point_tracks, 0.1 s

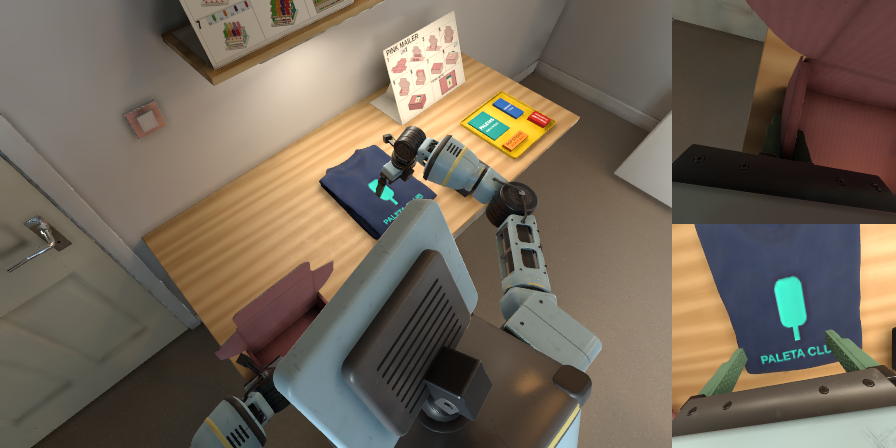R 180 -132 1216, -11 44 89, 74 -56 36, 110. L -194 398 1008, -31 18 93, 75 -56 36, 9. Base. Camera 1090, 0 -54 -84
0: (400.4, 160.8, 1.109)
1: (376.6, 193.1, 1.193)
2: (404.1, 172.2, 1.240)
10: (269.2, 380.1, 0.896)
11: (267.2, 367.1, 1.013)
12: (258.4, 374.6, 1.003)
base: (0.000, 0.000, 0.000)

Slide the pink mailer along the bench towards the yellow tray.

0: (400.5, 160.8, 1.110)
1: (376.6, 193.1, 1.193)
2: (404.2, 172.2, 1.240)
10: (269.3, 380.1, 0.896)
11: (266.0, 368.1, 1.012)
12: (259.8, 373.4, 1.005)
base: (0.000, -0.009, 0.000)
